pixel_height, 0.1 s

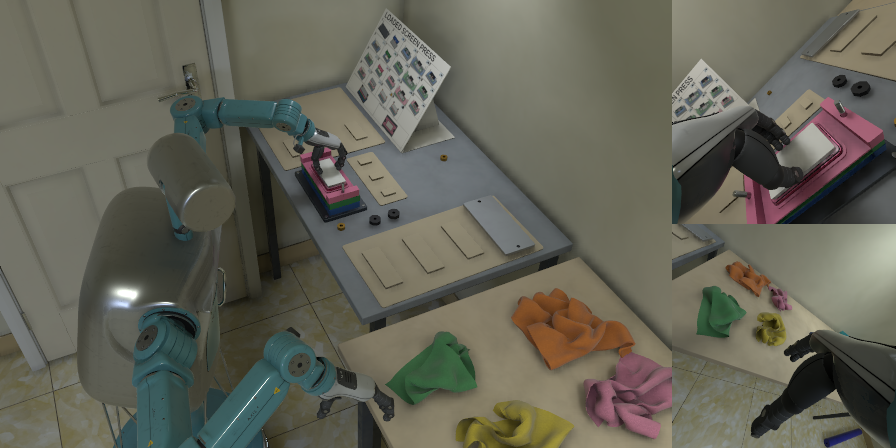R 8 1124 709, 0 100 0, 100 0 4, 96, tips 15 -12 123, 21 106 124, 4 106 125. L -47 1230 1566, 1 100 -1, -92 1 -38, 39, tips 15 -21 124, 21 -74 125, 4 -76 125. Base. Camera 1318, -2 68 73, 100 2 0

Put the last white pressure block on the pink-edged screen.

R353411194 L328166093500500500509t500506500i501496500m500497500 B500500500
